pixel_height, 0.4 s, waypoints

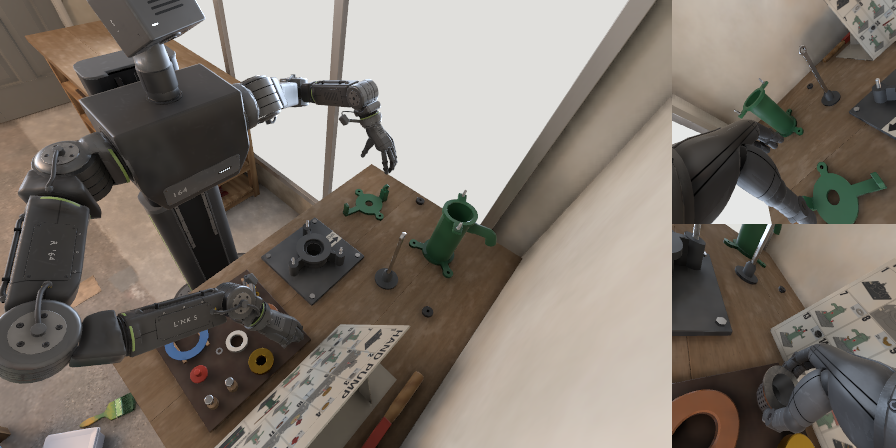R -67 795 296, 0 100 0, 99 0 -15, 38, tips 13 13 104, 19 66 105, 5 61 105, -8 33 49, -18 34 44. L 168 634 776, 0 100 0, -71 0 70, 81, tips 13 10 103, 18 -89 104, 3 -89 105, -11 -90 102, -24 -88 86. Base. Camera 839, 6 77 64, 100 -7 0

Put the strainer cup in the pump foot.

R291305084500478500485t501510499i499494499m500494498r500500500l500500499 L374162205500500500500 B500500500
